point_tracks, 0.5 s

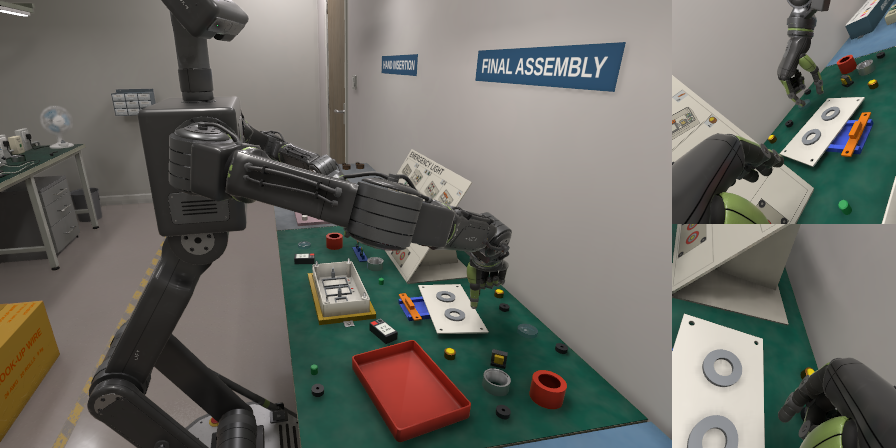R 315 164 922, 2 93 36, 43 -33 84, 22, tips 15 21 125, 15 72 125, 6 43 74, -10 40 66, -21 39 60. L 80 21 1133, 21 97 11, -81 11 57, 96, tips 15 12 123, 21 -106 124, 4 -106 125, -13 -107 122, -28 -104 102. Base. Camera 564, -1 -93 -37
0: (480.9, 247.2, 0.879)
1: (473.5, 300.2, 0.905)
2: (476.1, 291.2, 0.940)
3: (0.015, 0.021, 0.125)
4: (0.015, 0.072, 0.125)
5: (0.006, 0.043, 0.074)
6: (-0.010, 0.040, 0.066)
7: (-0.021, 0.039, 0.060)
10: (355.0, 188.2, 1.120)
11: (346.4, 232.8, 1.166)
12: (382.2, 228.6, 1.100)
13: (0.015, 0.012, 0.123)
14: (0.021, -0.106, 0.124)
15: (0.004, -0.106, 0.125)
16: (-0.013, -0.107, 0.122)
17: (-0.028, -0.104, 0.102)
base: (0.000, 0.000, 0.000)

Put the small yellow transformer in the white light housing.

0: (503.9, 272.9, 0.779)
1: (495.2, 331.6, 0.805)
2: (495.8, 319.9, 0.841)
4: (0.014, 0.072, 0.126)
5: (0.006, 0.044, 0.074)
7: (-0.021, 0.039, 0.059)
10: (355.1, 188.3, 1.119)
11: (346.5, 232.9, 1.165)
12: (382.4, 228.7, 1.099)
